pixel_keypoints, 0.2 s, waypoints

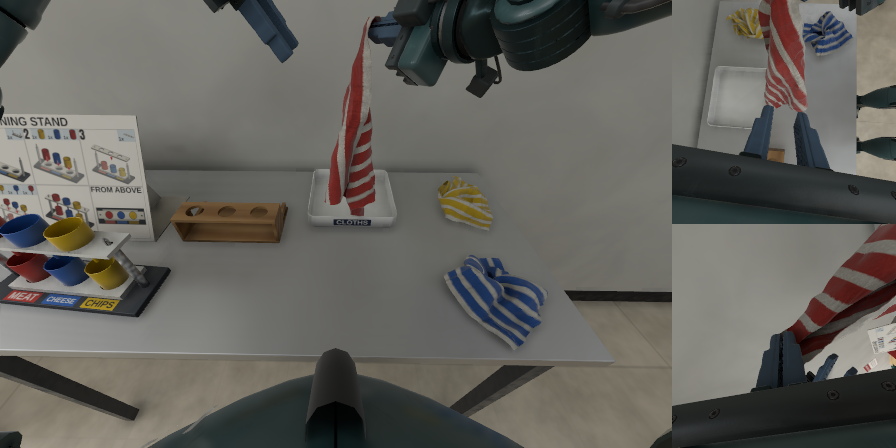R 60 -267 350, -50 -49 72, -41 86 30, 2. L -71 -249 353, 58 55 61, -13 79 -59, 24. Base. Head 0 43. Camera 478, 0 -73 -68

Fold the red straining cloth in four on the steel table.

R611189474547188486539220494 L365106495439238494448219492
